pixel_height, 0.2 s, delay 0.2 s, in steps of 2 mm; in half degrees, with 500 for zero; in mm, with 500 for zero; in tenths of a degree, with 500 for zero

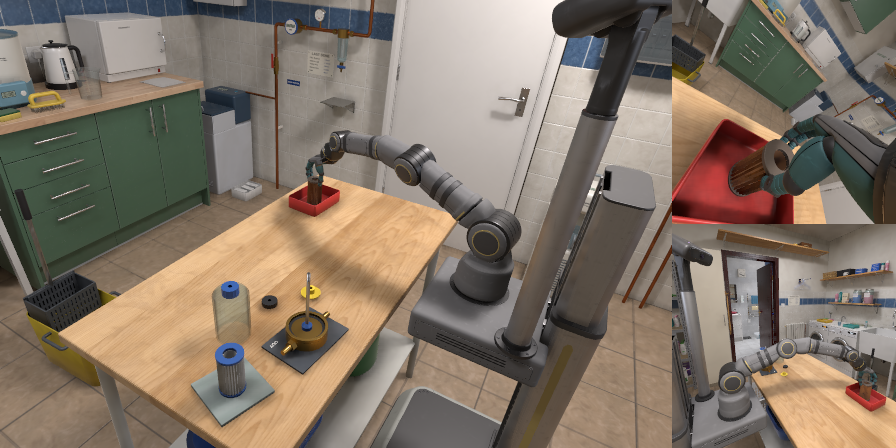R -36 640 1391, -5 100 7, -59 -9 80, 47, tips 12 10 104, 18 69 105, 3 70 105. Base. Camera 1558, 3 50 86, 100 -6 0

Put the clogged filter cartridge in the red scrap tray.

R314177462500491500503t500499500i500502500m500501500 B500500500
